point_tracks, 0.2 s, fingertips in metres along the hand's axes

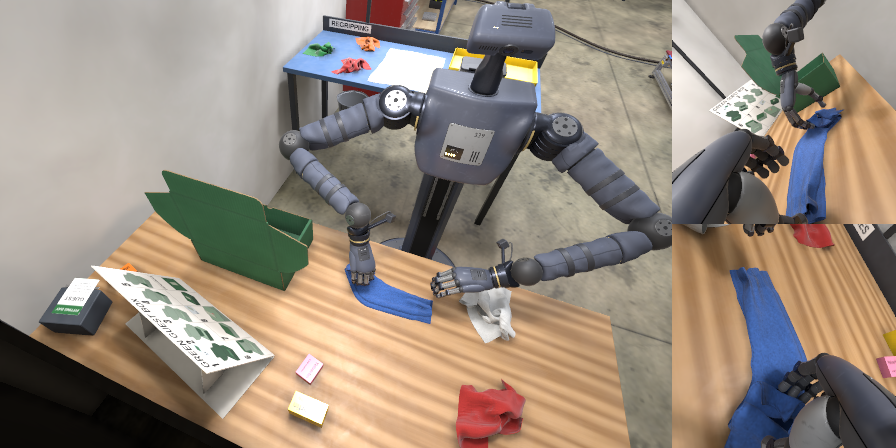R 85 146 1080, -11 42 90, 29 88 -38, 52, tips 15 13 125, 21 80 126, 4 80 126, -13 80 122, -28 82 109. L 322 189 989, -44 56 70, 89 32 31, 56, tips 15 -12 124, 21 -83 125, 4 -83 125, -13 -83 122, -28 -84 109. Base. Camera 962, 2 -65 -76
0: (368.6, 255.9, 0.972)
1: (357.8, 257.9, 1.094)
2: (364.8, 278.6, 1.067)
3 thumb: (0.015, 0.013, 0.125)
4 index: (0.021, 0.080, 0.126)
5 middle: (0.004, 0.080, 0.126)
6 ring: (-0.013, 0.080, 0.122)
7 little: (-0.028, 0.082, 0.109)
10: (473.1, 268.0, 0.905)
11: (453.4, 290.1, 1.000)
12: (433.1, 283.4, 0.977)
13 thumb: (0.015, -0.012, 0.124)
14 index: (0.021, -0.083, 0.125)
15 middle: (0.004, -0.083, 0.125)
16 ring: (-0.013, -0.083, 0.122)
17 little: (-0.028, -0.084, 0.109)
base: (0.000, 0.000, 0.000)

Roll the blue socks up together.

0: (365.9, 249.4, 0.984)
1: (357.2, 257.6, 1.100)
2: (363.7, 274.3, 1.072)
3 thumb: (0.015, 0.020, 0.124)
4 index: (0.021, 0.078, 0.125)
5 middle: (0.004, 0.079, 0.125)
6 ring: (-0.013, 0.076, 0.122)
7 little: (-0.028, 0.078, 0.109)
10: (473.0, 267.9, 0.905)
11: (453.4, 290.0, 1.001)
12: (433.0, 283.3, 0.977)
14 index: (0.021, -0.084, 0.125)
17 little: (-0.028, -0.085, 0.109)
base: (0.000, 0.000, 0.001)
